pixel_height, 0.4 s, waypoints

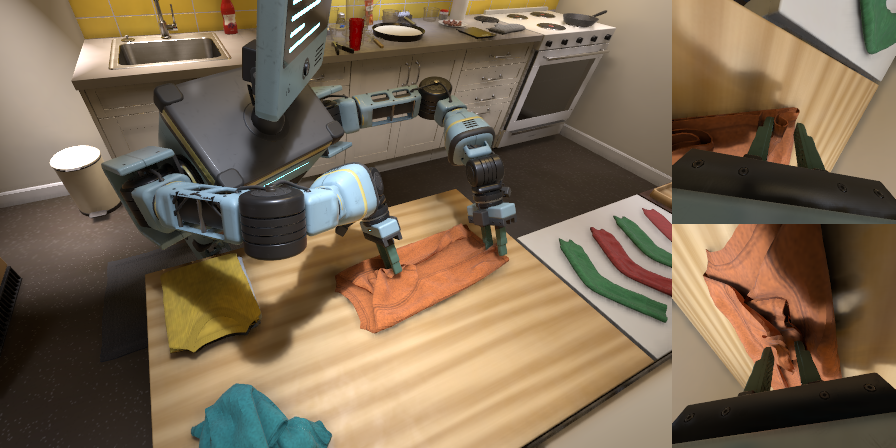R 160 614 519, 38 81 -44, -29 56 77, 30. L 441 621 591, 26 82 -51, 37 -57 -73, 29. Base. Camera 648, 3 68 73, 100 -4 0

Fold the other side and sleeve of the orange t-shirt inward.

R389259044502497501500 L493244034503503502501
